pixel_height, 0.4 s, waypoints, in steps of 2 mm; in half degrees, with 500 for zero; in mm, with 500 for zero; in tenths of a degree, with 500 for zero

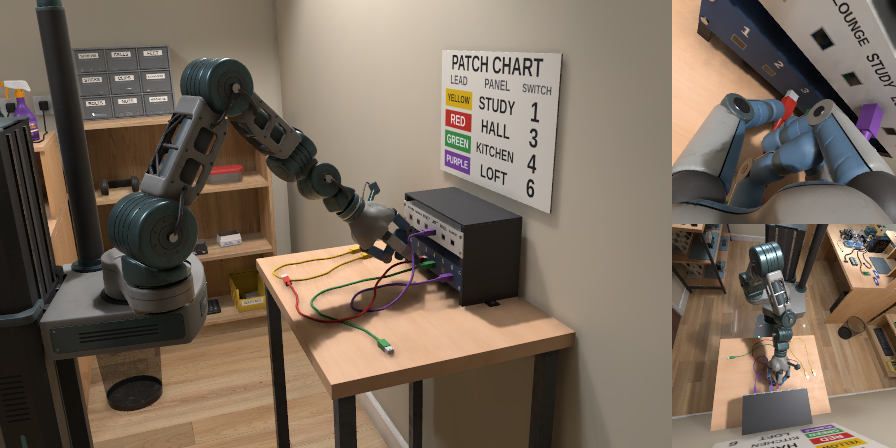R 141 460 1214, 71 69 15, 27 -7 -96, 7, tips 0 -12 158, -14 0 130, 0 14 160, 23 0 97. Base. Camera 1372, -1 30 95, 100 4 0

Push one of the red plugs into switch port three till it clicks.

R410254456499501501493t500511494i497500497m500483491r501500501 B500500500
